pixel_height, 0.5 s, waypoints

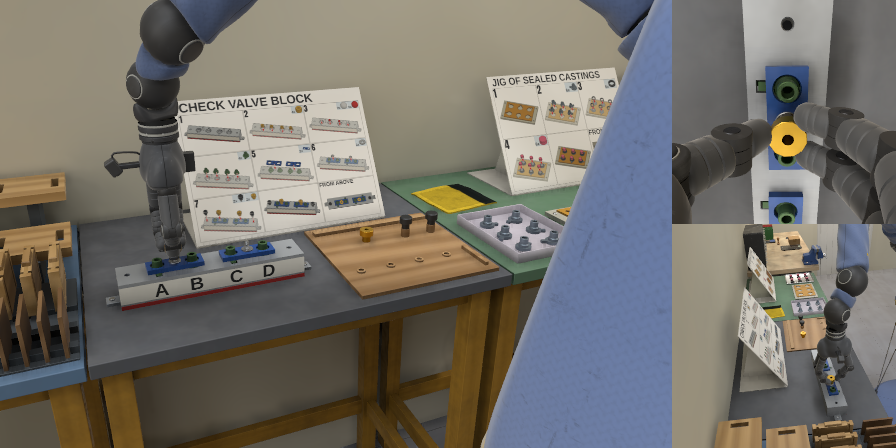R -273 426 914, 0 100 1, -33 -1 94, 15, tips 0 -20 176, 15 16 177, -15 19 178. Camera 520, 0 39 92, 100 0 0

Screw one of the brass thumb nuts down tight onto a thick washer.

R170241094499627501485t500509496i500494498m500490496
